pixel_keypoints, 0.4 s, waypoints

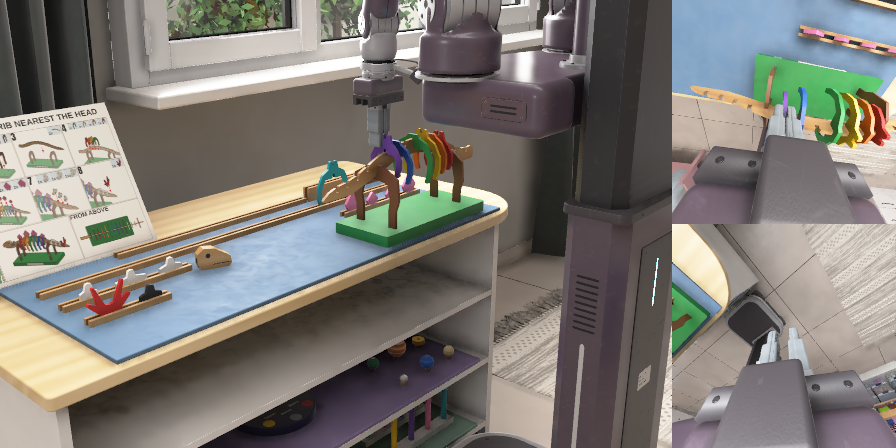R 564 -313 1783, 2 95 31, 95 -11 29, 16. L 83 -165 1613, 1 95 31, 70 -23 68, 5. Base. Camera 1280, -2 -95 -31

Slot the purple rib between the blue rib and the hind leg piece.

R762198500 L541290502544380501538382503 B500500500
